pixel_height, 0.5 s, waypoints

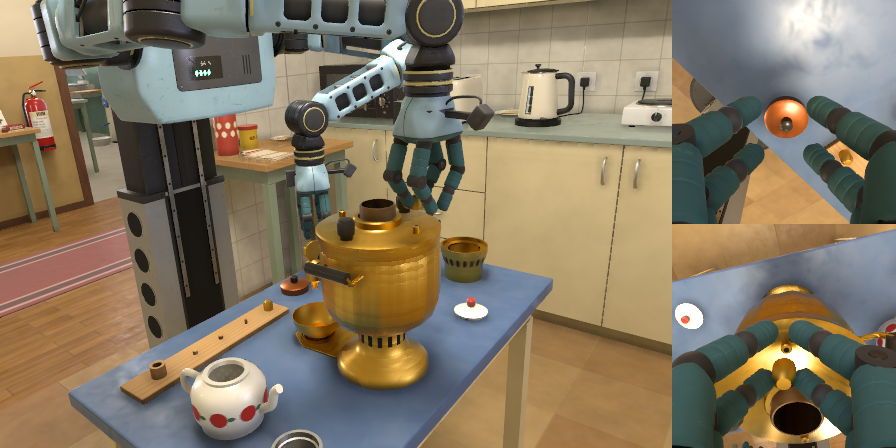R 107 194 643, -1 100 1, -77 0 -63, 6, tips 19 -11 131, 19 11 131, -19 14 129, -19 -14 130. L -63 344 985, 0 100 0, 18 0 -98, 28, tips 19 22 131, 19 -22 131, -19 -22 131, -19 22 131. Base. Camera 476, -2 33 95, 100 6 0

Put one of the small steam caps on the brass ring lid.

R427205272498499499499i500500500m500482492r500518492 L314226131500499500499t500501500i500500500m500500500r500500500 B500500500
